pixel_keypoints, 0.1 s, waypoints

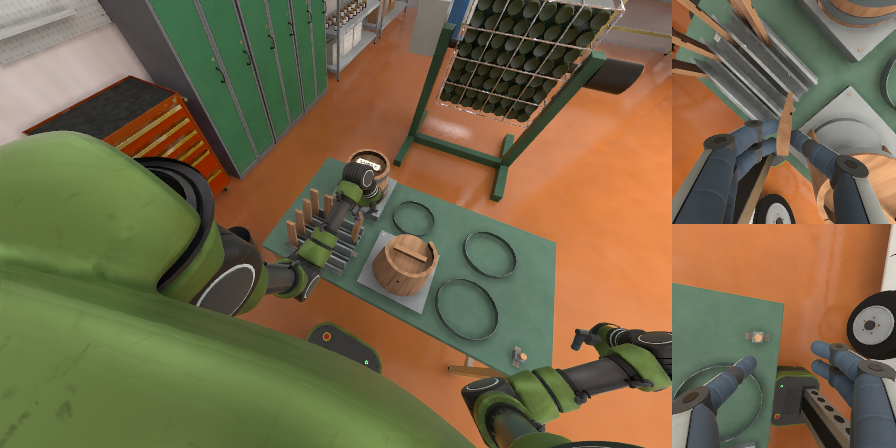R 695 384 630, 11 76 64, -26 64 -72, 59, tips 0 -39 145, 12 37 146, -12 37 146. L 98 -33 877, -17 52 83, 97 -6 24, 8, tips 0 13 145, 12 -13 146, -12 -12 146. Base. Camera 1003, 0 -51 -86

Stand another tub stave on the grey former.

R773675500736679504753729494t500500500i500500500m500500500 L552490506543513508540510517t500489496i500509497m500509496 B500500500
